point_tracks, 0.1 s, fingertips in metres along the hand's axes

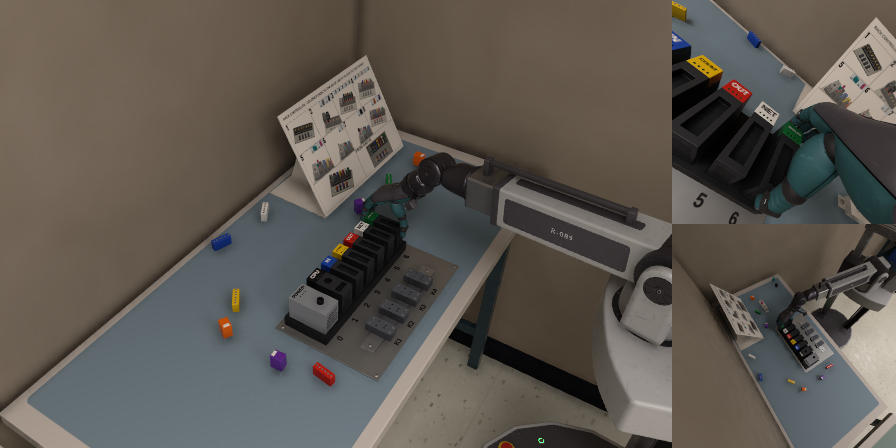R 119 1 1638, -3 78 63, -84 -36 40, 92, tips 15 -4 123, 21 104 118, 4 101 123, -13 100 119, -28 98 100. Base. Camera 1142, 1 -76 -65
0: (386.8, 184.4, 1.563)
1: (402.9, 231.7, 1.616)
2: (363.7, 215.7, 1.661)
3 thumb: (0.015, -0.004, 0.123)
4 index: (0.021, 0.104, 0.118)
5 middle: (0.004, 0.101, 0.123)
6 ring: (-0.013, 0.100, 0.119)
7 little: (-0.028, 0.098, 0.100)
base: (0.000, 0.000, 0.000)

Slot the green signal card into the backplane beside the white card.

0: (386.7, 185.0, 1.564)
1: (400.1, 231.3, 1.619)
2: (366.1, 217.4, 1.658)
3 thumb: (0.016, 0.028, 0.122)
4 index: (0.020, 0.091, 0.121)
5 middle: (0.005, 0.087, 0.124)
